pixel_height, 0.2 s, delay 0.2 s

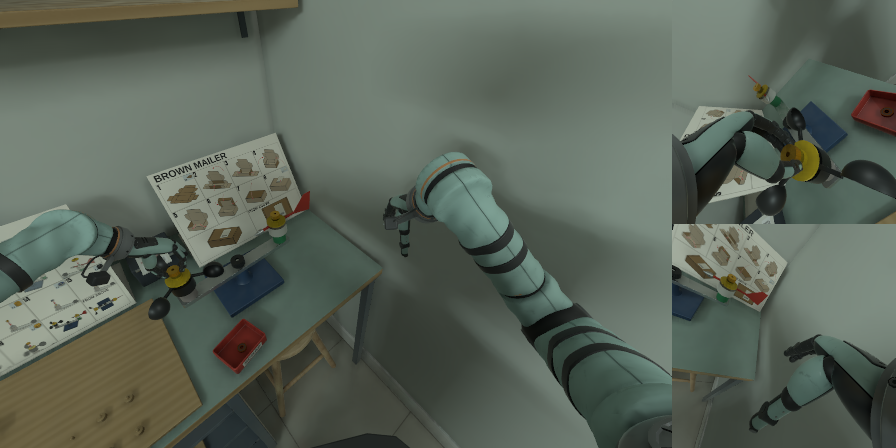R 124 383 384, 0 100 -1, -18 1 98, 81, tips 13 -10 103, 18 89 104, 3 90 105. L -365 498 376, -1 100 0, -71 -1 -70, 18, tips 14 -24 104, 20 -54 105, 6 -55 106. Base. Camera 685, 1 68 73, 100 -1 0

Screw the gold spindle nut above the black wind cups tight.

R395232302t500500500 L172269187500574499485t499486496i498509497m499510496 B500500500
